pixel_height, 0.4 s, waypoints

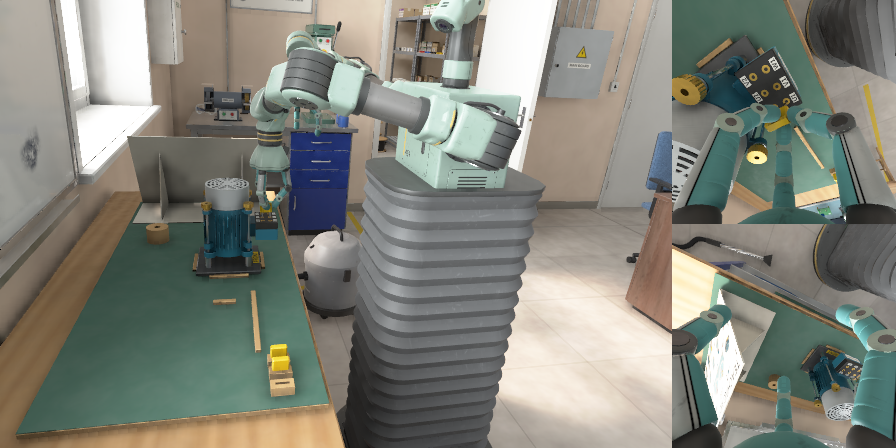R -103 261 1476, 0 100 0, 12 0 -99, 118, tips 0 -67 147, 58 33 147, -58 33 147. L -145 390 1131, 0 100 0, 98 0 20, 10, tips 0 12 146, 12 -6 146, -12 -7 146. Base. Camera 576, 2 36 93, 100 -6 0

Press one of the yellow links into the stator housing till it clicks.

R297128315500500500501t500499500i501500500m499500500 L269204181500500500490t500493496i488506493m512505494 B500500500
